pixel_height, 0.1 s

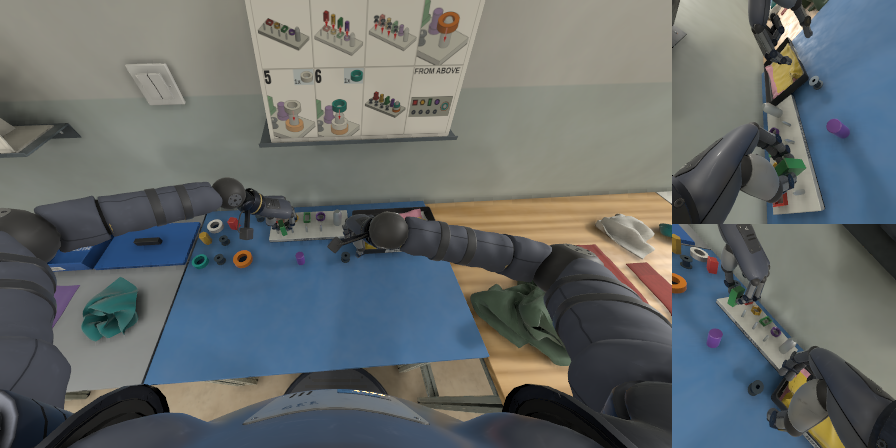R 51 539 347, 0 100 0, -33 0 95, 50, tips 15 15 124, 24 79 125, 6 79 126, -10 40 66, -22 39 60. L -168 565 432, -11 98 18, -94 -5 -33, 11, tips 15 -32 124, 24 -58 125, 7 -57 125, -10 -43 56, -22 -42 51. Base. Head 0 52. Camera 657, 0 79 62, 100 0 0

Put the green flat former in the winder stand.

R353243118500500500499t500500500i500500500m500500500r500500499l500500499 L288220093499511502489t502484495i498508497m499509496r500501500l500500500 B500500500 E500500
